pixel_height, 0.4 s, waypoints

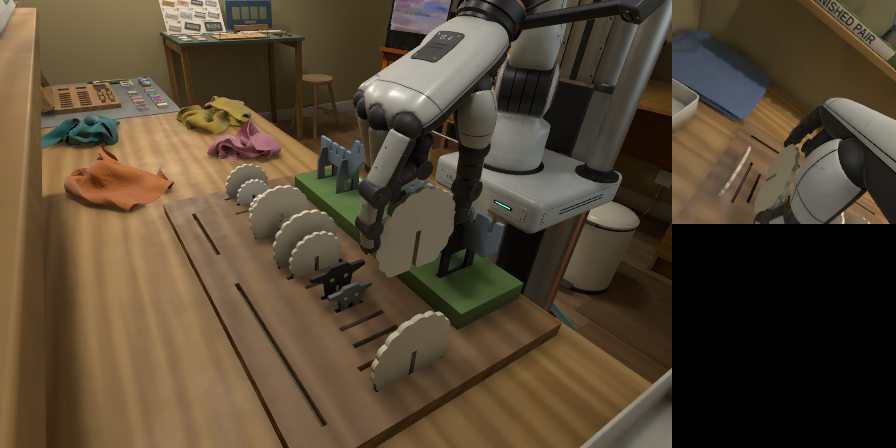R 91 217 367, 1 100 -4, -85 -1 -52, 68, tips 21 6 177, 21 127 178, 9 62 90, -14 59 80, -31 59 73. Camera 405, 1 52 85, 100 -3 0

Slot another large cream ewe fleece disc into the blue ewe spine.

R444147245501500499485t501520500i501481500m500501499r499503499l500500499
